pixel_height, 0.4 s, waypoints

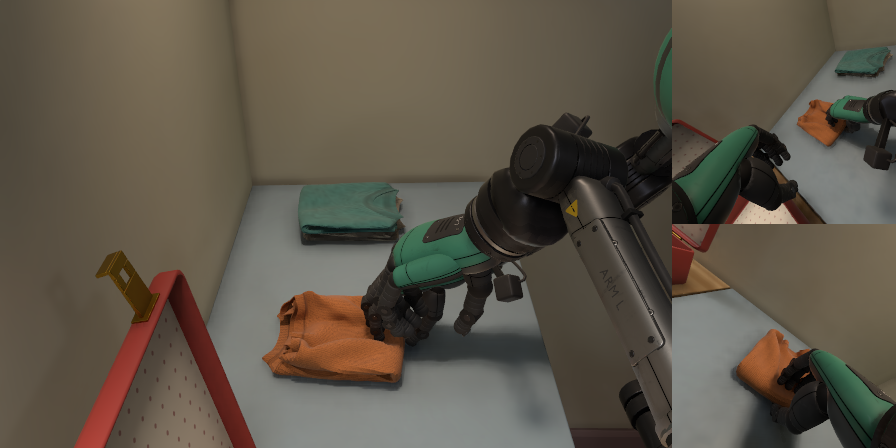R 50 609 704, -25 97 2, -96 -25 10, 28, tips 15 26 124, 21 68 125, 4 68 125, -13 68 122, -28 70 109. L 78 427 516, 5 100 8, 88 -1 -48, 29, tips 15 -25 124, 21 -69 125, 4 -69 125, -13 -69 122, -27 -71 109. Base. Camera 630, -3 53 85, 100 5 0

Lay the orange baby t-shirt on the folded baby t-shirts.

R394334018500500506472t504532489i499482495m500490497r500494500l500494500 L438315203t500500500i500499500m500499500r500500500l500500500 B500500500
